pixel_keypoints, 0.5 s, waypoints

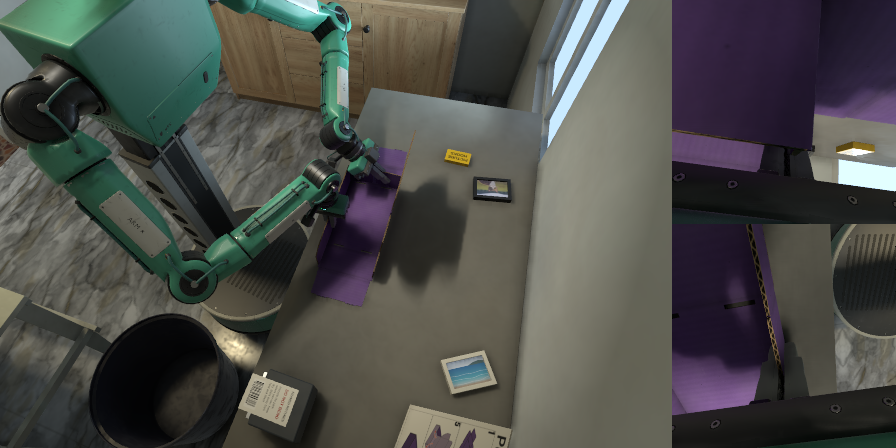R -14 -5 1124, 10 51 85, -95 -21 24, 3. L 150 -137 1178, 73 54 42, 34 -82 46, 2. Base. Camera 1812, -9 -51 -85

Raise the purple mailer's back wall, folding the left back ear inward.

R489461500497497501492495499 L518398512549431504548435507 B500500500
